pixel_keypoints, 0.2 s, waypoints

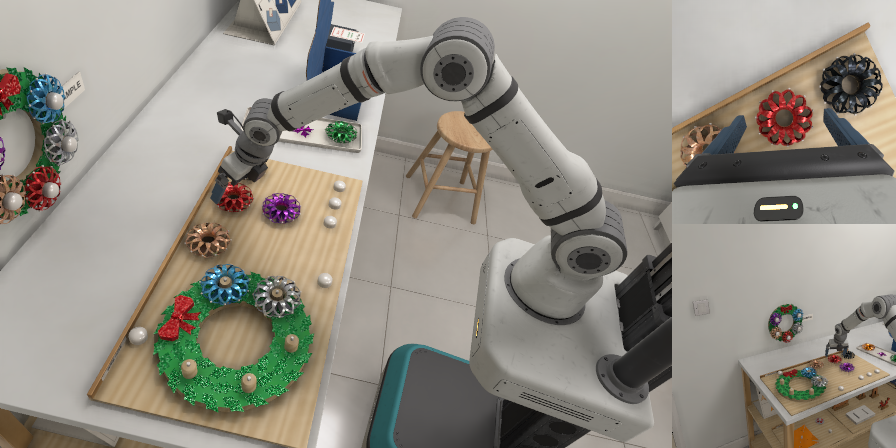R -232 -90 1050, -44 46 77, 53 -56 64, 106. Camera 1591, 14 -68 -72

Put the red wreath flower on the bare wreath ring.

R413400508
